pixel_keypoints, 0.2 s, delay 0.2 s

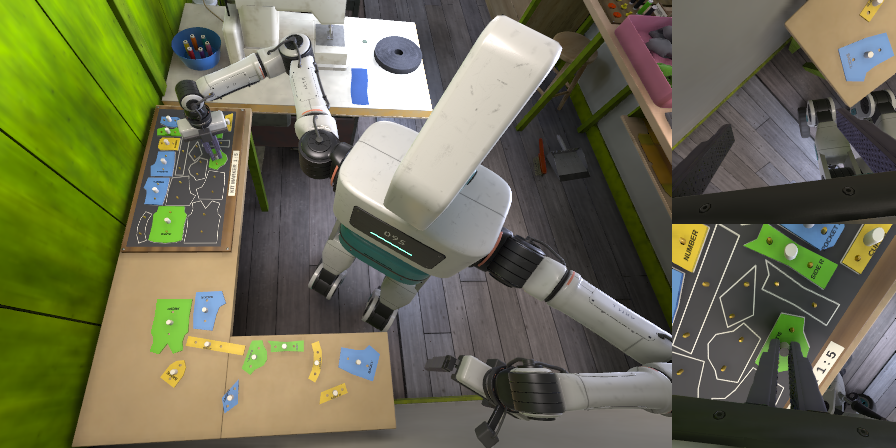R -404 -232 1074, -8 40 91, 92 -31 22, 12. L 269 348 704, -9 40 91, -86 -49 14, 128. Base. Camera 958, 9 -40 -91

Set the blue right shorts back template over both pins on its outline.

R369360500373399499386393502 L648739500 B500500500
